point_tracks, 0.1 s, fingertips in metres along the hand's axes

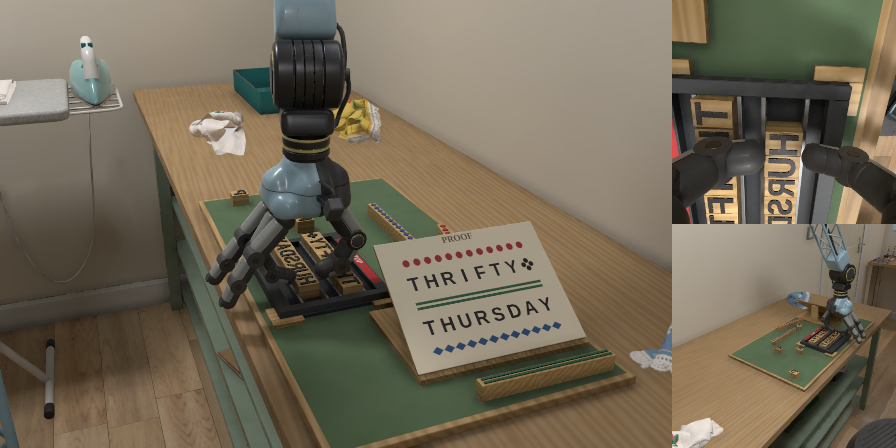R -42 73 905, -3 91 41, -93 12 -34, 27, tips 0 -26 158, 30 113 166, 0 24 160, -30 118 163. Camera 484, 1 -91 -41
0: (304.8, 195.2, 0.856)
1: (320.3, 274.0, 0.913)
2: (287.9, 279.1, 0.897)
3 thumb: (0.000, -0.026, 0.158)
4 index: (0.030, 0.113, 0.166)
5 middle: (0.000, 0.024, 0.160)
6 ring: (-0.030, 0.118, 0.163)

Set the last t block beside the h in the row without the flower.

0: (305.6, 182.4, 0.850)
1: (321.7, 262.6, 0.906)
2: (287.7, 267.6, 0.890)
3 thumb: (0.000, -0.027, 0.158)
4 index: (0.030, 0.114, 0.165)
6 ring: (-0.030, 0.119, 0.163)
